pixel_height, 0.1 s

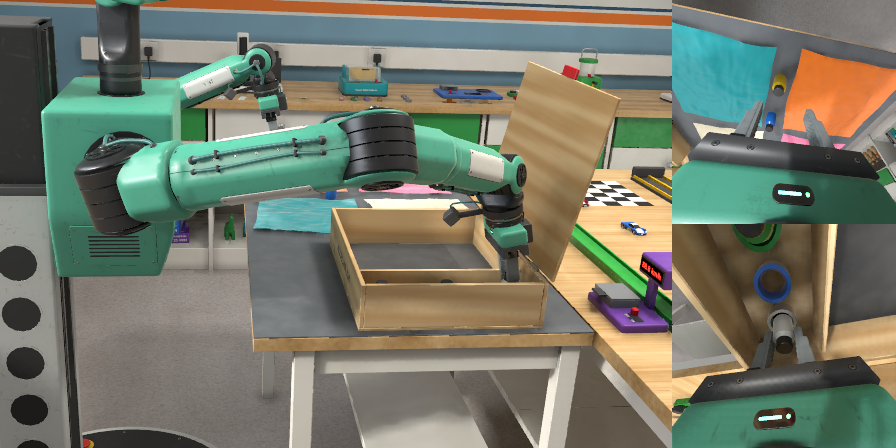R 342 567 1354, 21 98 2, -11 0 99, 29. L -130 484 2023, 21 98 2, -12 1 99, 61. Base. Camera 628, 2 33 94, 100 -5 0

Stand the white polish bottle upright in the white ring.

R509282061500500500497 L275140144 B500500500
